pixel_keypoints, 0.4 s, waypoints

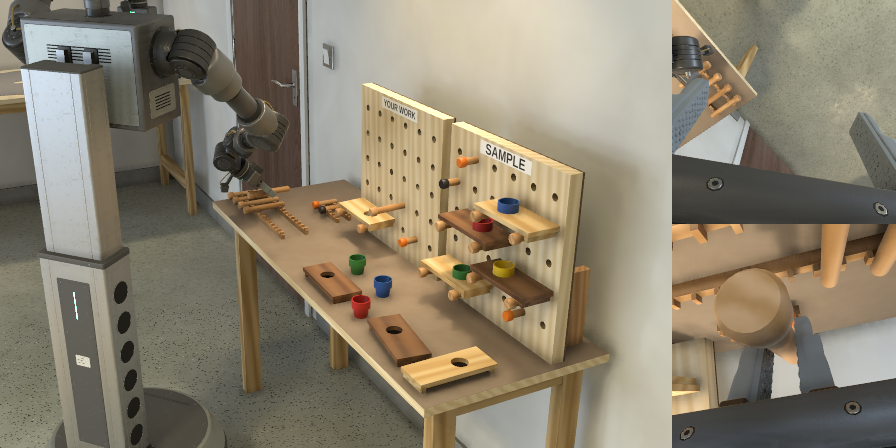R -215 -105 2852, 65 52 56, -44 -34 83, 18. L -586 -529 2595, 1 93 38, -93 -14 35, 110. Base. Camera 1076, -1 -93 -38

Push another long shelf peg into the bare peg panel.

R409404495435436497433433492 L301175500 B500500500
